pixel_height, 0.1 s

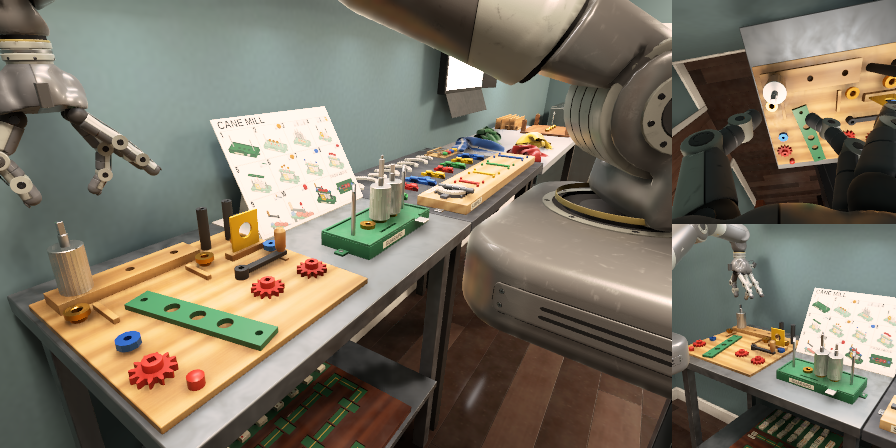R -417 174 591, 1 100 0, 76 -1 66, 60, tips 0 -43 175, 30 124 158, 0 40 178, -30 124 157. Base. Camera 384, 0 37 93, 100 0 0

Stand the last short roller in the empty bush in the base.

R057213167500500501501i500502499m500500500r500500500
